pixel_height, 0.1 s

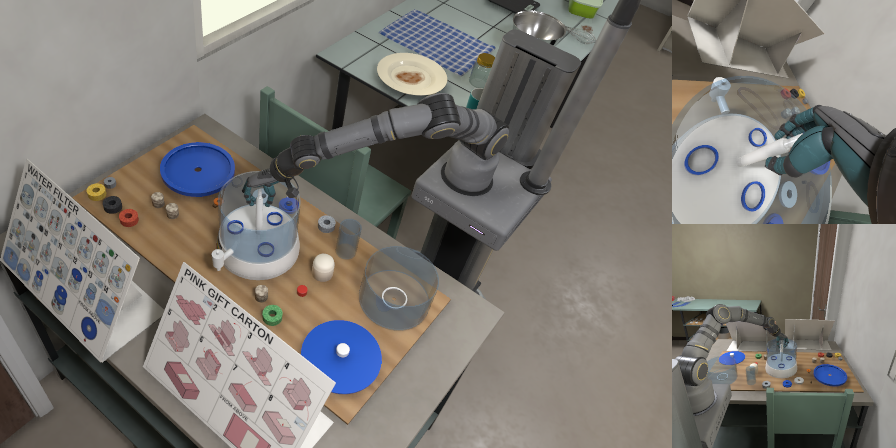R -66 1127 1039, 2 100 0, -98 2 19, 26, tips 12 20 105, 20 58 105, 5 58 105. Base. Camera 1317, 9 75 66, 99 -11 0

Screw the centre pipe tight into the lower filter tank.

R259201192499433501499t500500500i500500500m500500500 B500500500
